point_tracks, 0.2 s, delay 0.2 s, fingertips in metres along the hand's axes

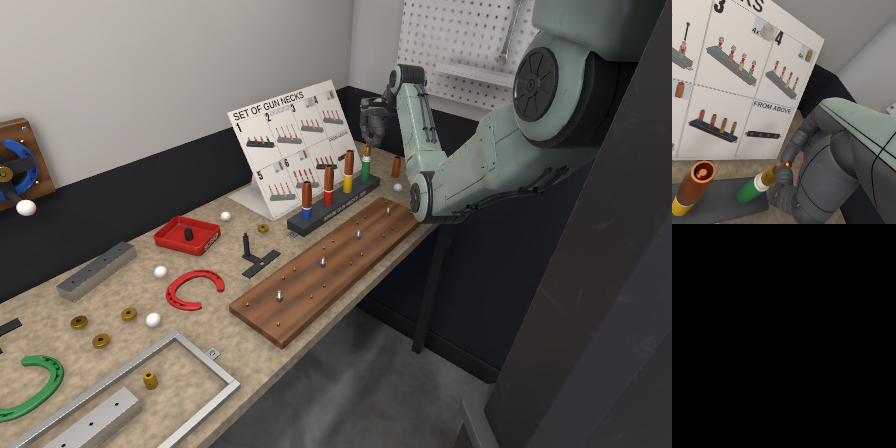R 97 -233 1207, -8 78 62, -29 -62 73, 0, tips 22 43 127, 25 67 130, 8 54 75, -14 51 68. Base. Camera 644, 5 -82 -57
0: (373.8, 103.5, 1.132)
1: (369.5, 144.6, 1.200)
2: (367.0, 141.3, 1.214)
3 thumb: (0.022, 0.043, 0.127)
4 index: (0.025, 0.067, 0.130)
5 middle: (0.008, 0.054, 0.075)
6 ring: (-0.014, 0.051, 0.068)
base: (0.000, 0.000, 0.000)

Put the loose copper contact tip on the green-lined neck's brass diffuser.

0: (372.1, 104.5, 1.132)
1: (367.8, 145.5, 1.199)
2: (369.4, 142.4, 1.214)
3 thumb: (0.023, 0.049, 0.125)
4 index: (0.026, 0.061, 0.127)
